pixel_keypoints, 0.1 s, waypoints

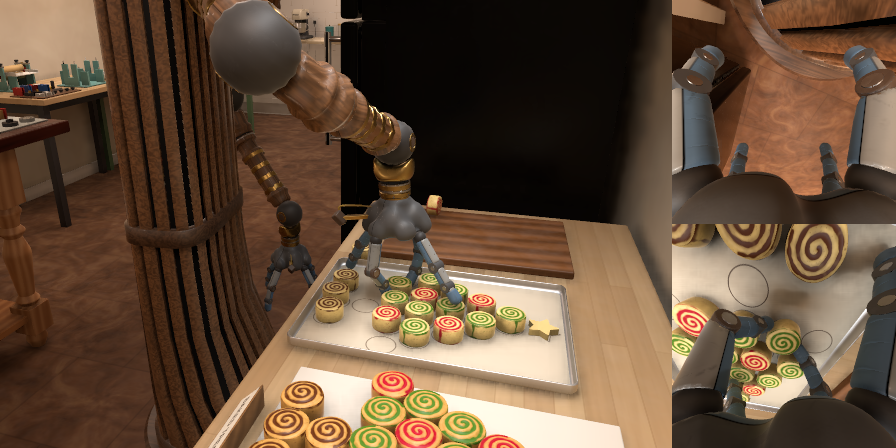R 125 118 1122, 7 95 31, 73 -26 63, 46, tips 0 -33 179, 135 0 166, 0 32 179, -136 0 166. L -146 229 1870, 0 93 38, -63 29 -72, 195, tips 0 110 179, 110 0 179, 0 -110 179, -110 0 179. Base. Camera 1442, 0 -93 -38

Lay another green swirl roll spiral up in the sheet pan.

R559501500551594502571579499t500499500i500500500m500499500r499500500 L454553500432621500477584500 B500500500
